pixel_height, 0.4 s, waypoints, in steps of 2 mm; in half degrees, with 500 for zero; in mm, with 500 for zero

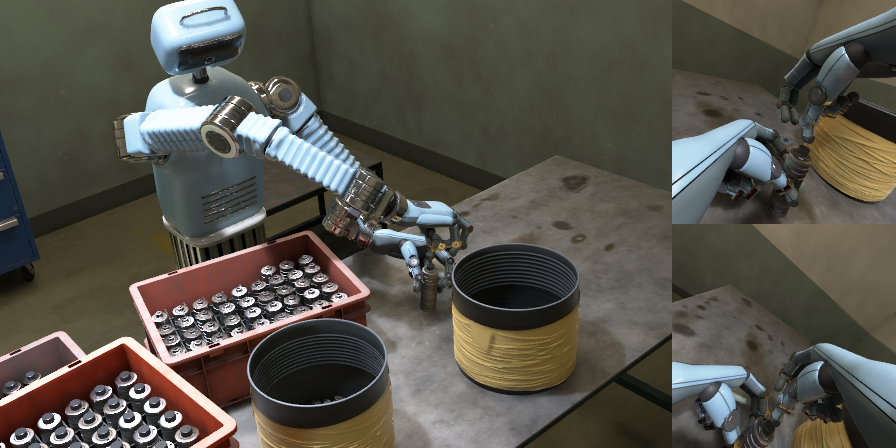R 124 862 1449, 0 100 0, 92 0 38, 30, tips 16 66 126, 26 112 127, 7 112 128, -9 63 71, -21 61 63. L 101 937 1445, 7 53 -84, -99 -8 -13, 29, tips 16 -61 128, 26 -107 128, 6 -107 127, -10 -64 58, -22 -63 51. Camera 1793, -5 47 88, 99 10 0

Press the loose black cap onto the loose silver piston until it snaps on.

R440255459500500500500t500500500i500500500m500500500r500500500l501500500 L430283427500500500485t500496500i500503499m500501500r500499500l501500500
